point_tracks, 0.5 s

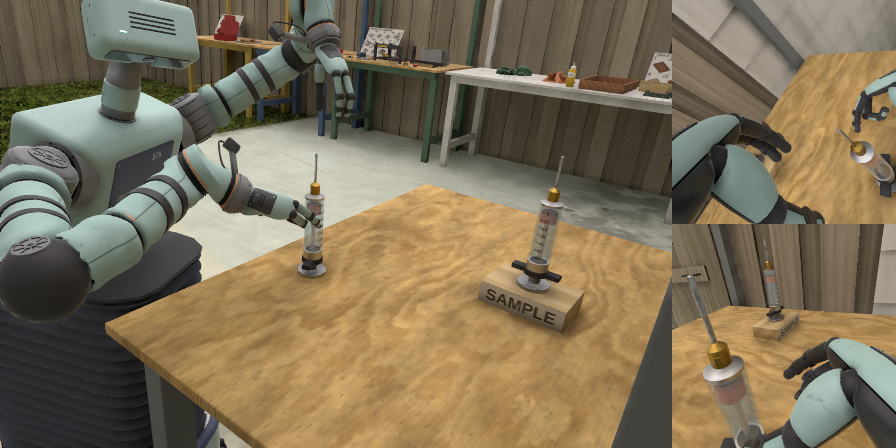R -67 -9 905, 37 32 87, 86 24 -45, 45, tips 13 0 104, 12 79 105, 6 37 62. L -10 -211 945, -6 92 39, -56 -35 75, 60, tips 13 -3 104, 20 -75 106, 5 -76 105. Base. Camera 480, 5 -92 -39
0: (263.4, 192.5, 0.800)
1: (281.9, 213.3, 0.920)
2: (312.6, 222.1, 0.890)
3: (0.013, 0.000, 0.104)
4: (0.012, 0.079, 0.105)
5: (0.006, 0.037, 0.062)
10: (333.1, 39.0, 0.898)
11: (317.8, 104.3, 0.975)
12: (342.0, 112.3, 0.915)
13: (0.013, -0.003, 0.104)
14: (0.020, -0.075, 0.106)
15: (0.005, -0.076, 0.105)
base: (0.000, 0.000, 0.000)

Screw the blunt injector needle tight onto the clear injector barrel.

0: (260.5, 190.4, 0.790)
1: (279.5, 211.7, 0.909)
2: (310.5, 220.6, 0.880)
10: (335.0, 38.4, 0.907)
11: (319.2, 103.2, 0.983)
12: (345.0, 110.9, 0.926)
13: (0.013, -0.003, 0.105)
15: (0.005, -0.075, 0.105)
